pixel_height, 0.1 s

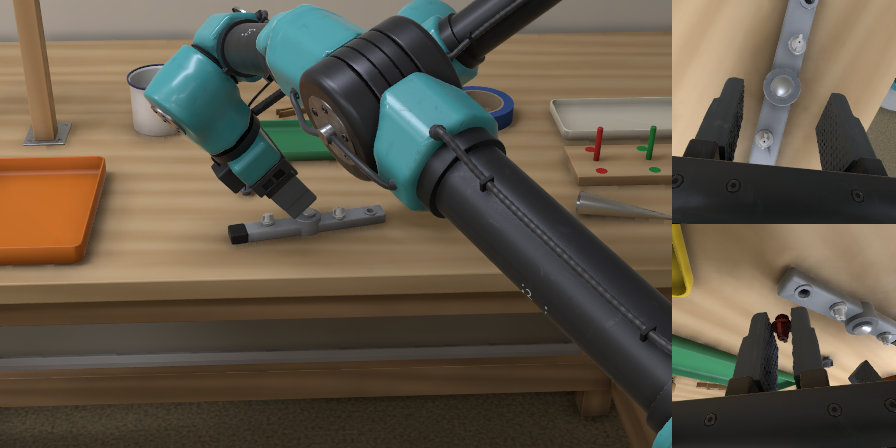R 64 677 1234, -21 97 13, -53 0 -85, 14. L -56 683 1198, 58 78 23, 37 0 -93, 57. Camera 746, 0 52 85, 100 0 0

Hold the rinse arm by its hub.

R383171069500500500486 L291190060
